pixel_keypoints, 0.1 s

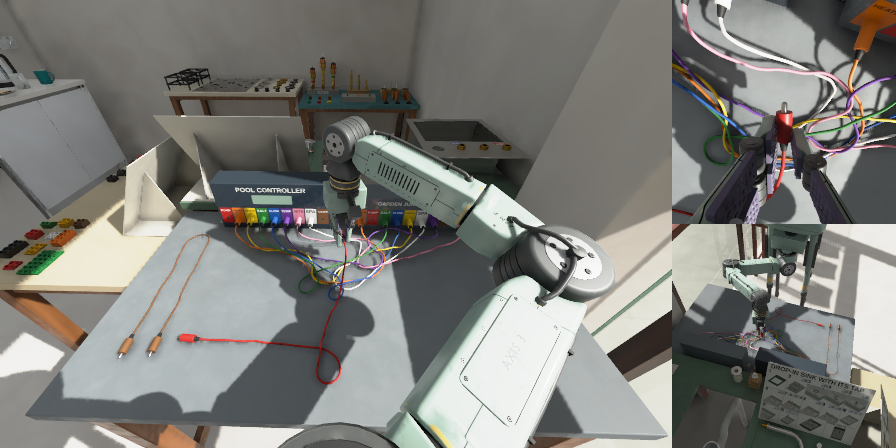R 16 28 636, -1 76 66, 97 -15 20, 13. Base. Camera 516, 0 -78 -63

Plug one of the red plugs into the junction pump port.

R529445547521504547529503538 B500500500
